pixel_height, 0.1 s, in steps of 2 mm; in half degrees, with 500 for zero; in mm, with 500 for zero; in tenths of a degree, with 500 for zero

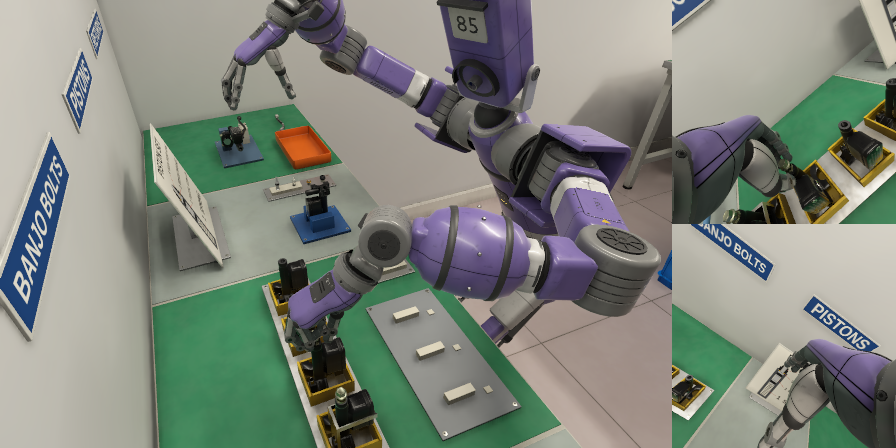R -159 309 844, 0 100 0, -94 0 -35, 96, tips 15 -12 123, 21 106 124, 4 106 125, -13 107 122. L -52 556 450, 1 100 0, 98 -1 22, 17, tips 15 -31 125, 23 -64 126, 6 -63 126, -10 -43 56. Base. Camera 1491, -2 59 80, 100 4 0

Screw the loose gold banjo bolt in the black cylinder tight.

R261097591 L316336468500445501501t500500500i500502500m500500500r500501504 B500500500
